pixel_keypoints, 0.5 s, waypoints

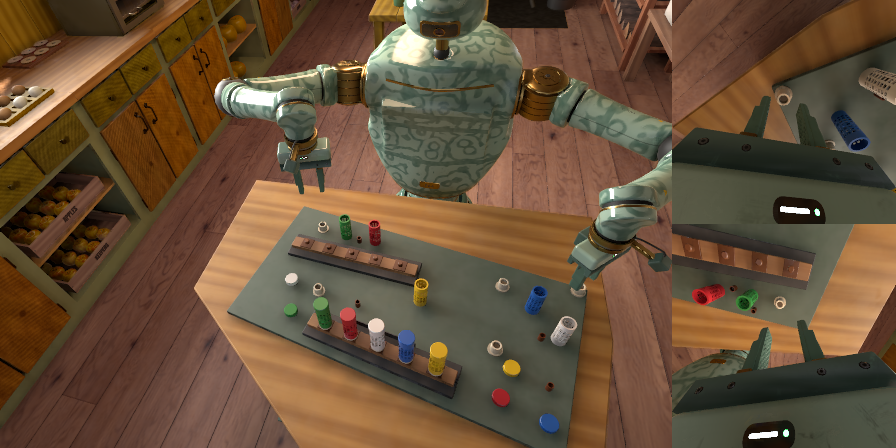R -58 -87 964, 10 67 74, -99 10 6, 37. L 508 111 840, 10 67 74, -87 42 -26, 37. Base. Camera 808, -11 -67 -74

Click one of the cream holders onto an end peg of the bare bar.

R477438587496487581474493577 L768524500 B500500500
